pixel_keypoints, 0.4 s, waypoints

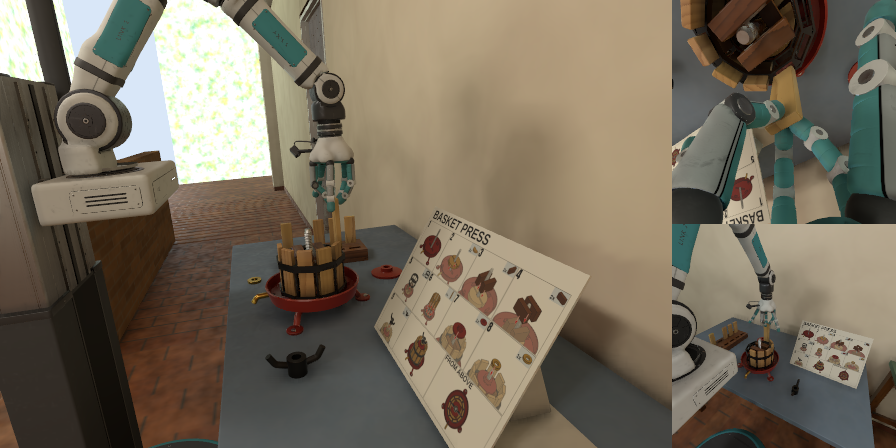R -2 -61 1002, 8 97 25, 97 -13 20, 9, tips 0 -13 146, 95 -31 143, 7 10 146, -7 10 146, -91 -30 145. Base. Camera 470, -7 -96 -26

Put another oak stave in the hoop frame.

R495413512495486512503485510t500512493i504499497m497490495r503490495l500500500 B500500500
